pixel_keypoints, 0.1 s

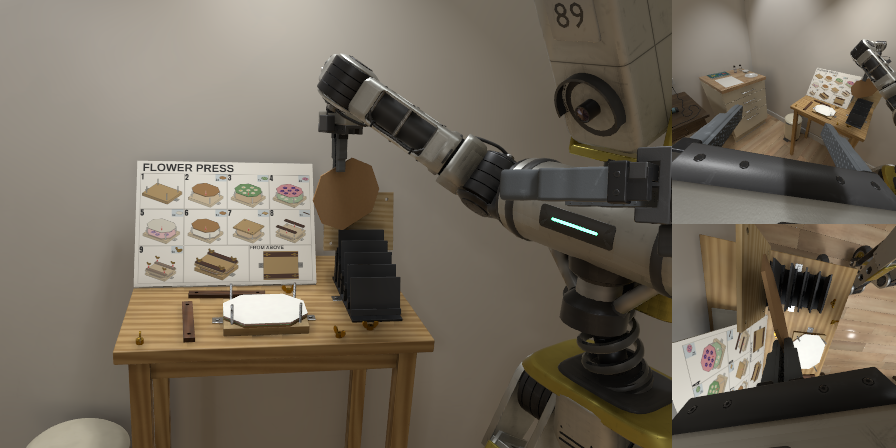R 7 -129 1383, -3 98 19, 54 17 -82, 3. L 165 -26 470, -75 -4 66, 66 1 75, 110. Base. Camera 576, 5 -95 -29

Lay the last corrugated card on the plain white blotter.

R480342473487422480492422485 L881448500 B500500500
